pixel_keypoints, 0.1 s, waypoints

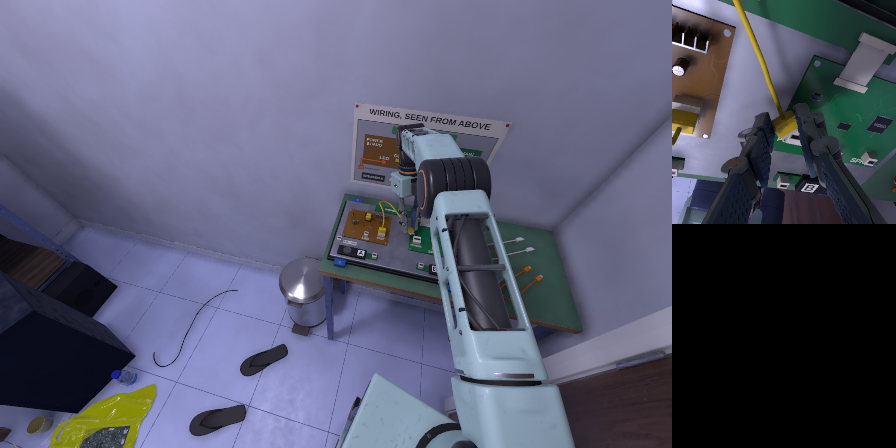R 236 3 869, 13 84 53, 93 -29 22, 23. Base. Camera 741, 0 -63 -78

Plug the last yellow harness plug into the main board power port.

R576453448571499479577496470 B500500500
